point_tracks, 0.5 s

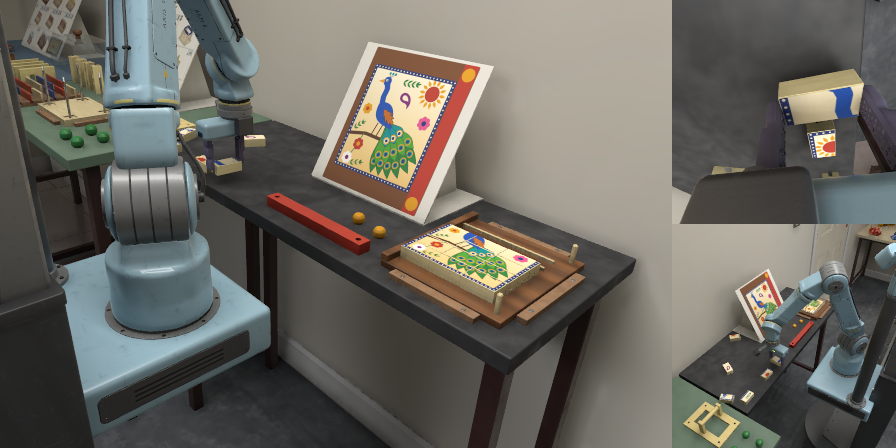R -202 -136 1151, -3 89 45, -77 26 -58, 55. Base. Camera 443, 4 -89 -45
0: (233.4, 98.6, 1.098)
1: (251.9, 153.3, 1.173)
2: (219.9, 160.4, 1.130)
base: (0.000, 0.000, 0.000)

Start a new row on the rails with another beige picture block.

0: (278.1, 85.3, 1.040)
1: (289.0, 143.2, 1.118)
2: (268.0, 151.6, 1.068)
